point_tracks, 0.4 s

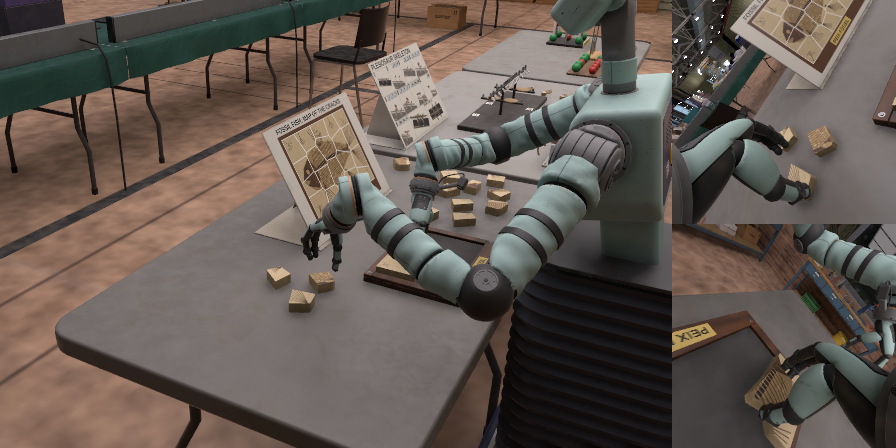R 184 48 1529, -2 90 44, -37 40 -84, 46, tips 13 10 104, 18 69 105, 3 68 105. L -24 71 1385, -3 90 44, 68 34 -65, 51, tips 13 -7 105, 18 -71 106, 3 -70 105. Base. Camera 771, 2 -90 -44
0: (422.5, 194.8, 1.477)
1: (422.3, 238.5, 1.557)
2: (414.4, 251.2, 1.501)
3: (0.013, 0.010, 0.104)
4: (0.018, 0.069, 0.105)
5: (0.003, 0.068, 0.105)
10: (324.2, 203.9, 1.332)
11: (335.1, 265.2, 1.362)
12: (311.5, 251.9, 1.408)
13: (0.013, -0.007, 0.105)
14: (0.018, -0.071, 0.106)
15: (0.003, -0.070, 0.105)
base: (0.000, 0.000, 0.000)

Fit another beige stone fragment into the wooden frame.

0: (421.9, 200.8, 1.479)
1: (420.2, 244.8, 1.555)
2: (414.1, 255.1, 1.512)
3: (0.014, 0.028, 0.102)
4: (0.018, 0.057, 0.104)
5: (0.003, 0.062, 0.104)
10: (324.1, 203.8, 1.332)
11: (335.1, 265.2, 1.362)
12: (311.3, 251.7, 1.408)
14: (0.018, -0.071, 0.105)
15: (0.003, -0.071, 0.105)
